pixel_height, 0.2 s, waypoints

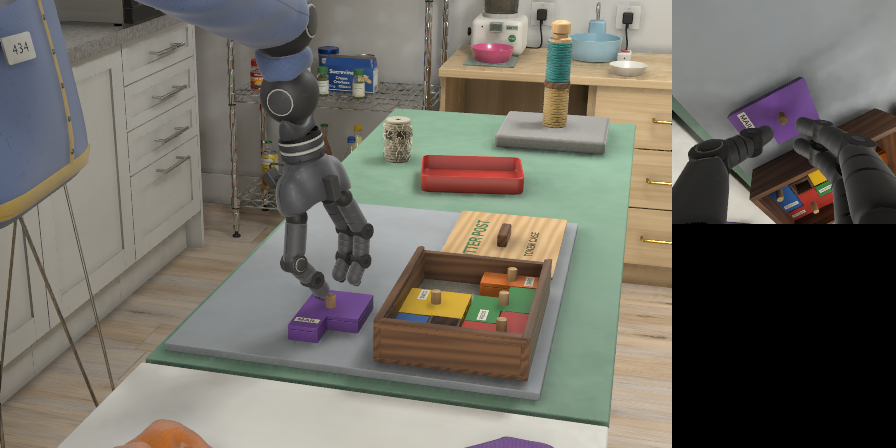R -5 560 1349, 21 98 3, 70 -17 69, 26, tips 0 -25 177, 15 24 178, -15 24 178. Camera 643, 0 34 94, 100 0 0

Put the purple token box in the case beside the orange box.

R332287065500499500491t500504500i500496500m500496500
